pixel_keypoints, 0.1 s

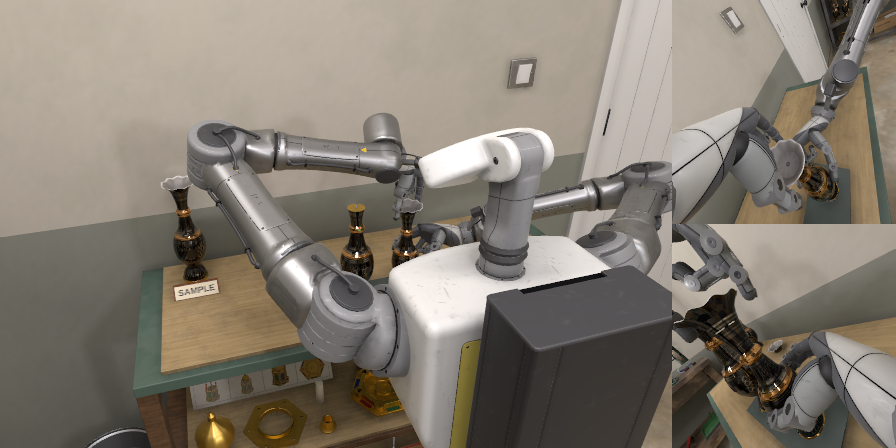R 180 77 1282, -74 61 -28, -58 -38 72, 61, tips 12 10 134, 26 86 135, 7 89 135, -11 47 60. L 174 -40 1211, 2 88 47, -56 40 -73, 53, tips 11 -3 134, 16 -99 135, 7 -47 79, -11 -43 71. Base. Camera 1593, -3 -88 -48

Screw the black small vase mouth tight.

R602503501579554506561538497t507525498i498487498m499488497r500500500 L573404500572483500572464503t500500500i500500500m500500500r500500500 B500500500
